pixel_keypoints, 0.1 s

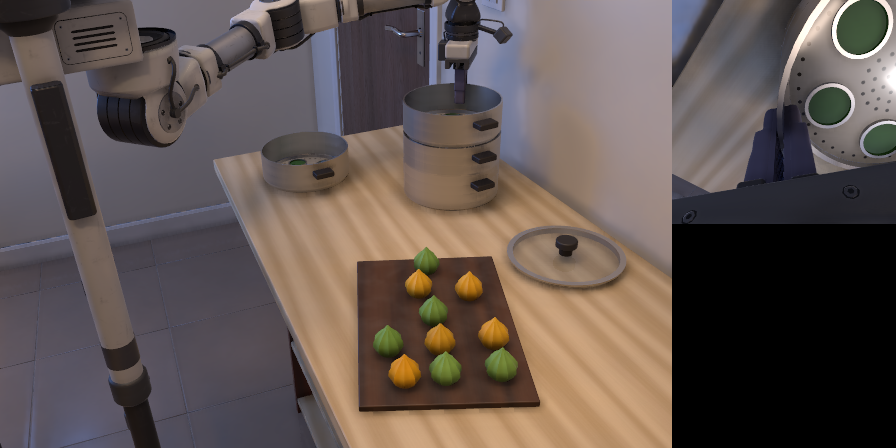R 256 -262 1423, 6 87 48, -32 47 -82, 3. Base. Camera 644, -6 -87 -48

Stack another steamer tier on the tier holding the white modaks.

R624226502623311500622315503 B500500500
